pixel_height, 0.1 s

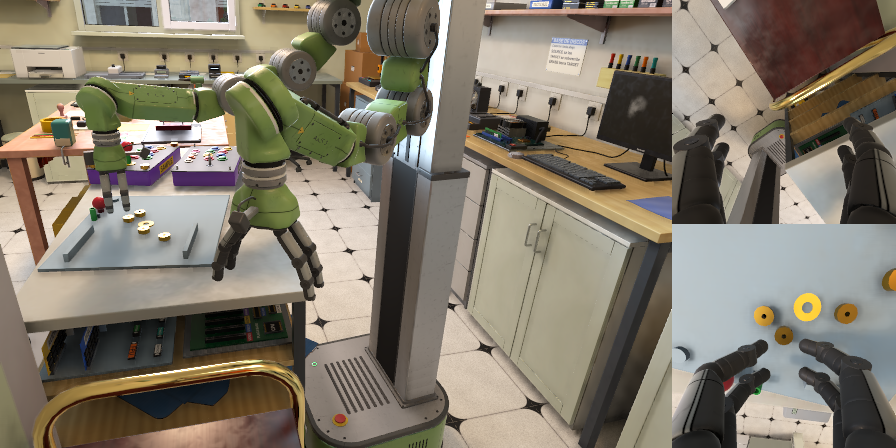R -524 432 1046, -1 100 0, 43 0 -90, 34, tips 19 -25 147, 18 25 147, -18 25 147, -18 -25 146. L -91 356 592, 0 100 0, -95 0 31, 126, tips 18 74 147, 18 -74 147, -18 -74 147, -18 74 147. Base. Camera 494, 1 41 91, 100 -3 0

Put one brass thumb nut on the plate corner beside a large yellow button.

R117204057500500500501t500500500i500500500m500500500r500500500 L267275138 B500500500
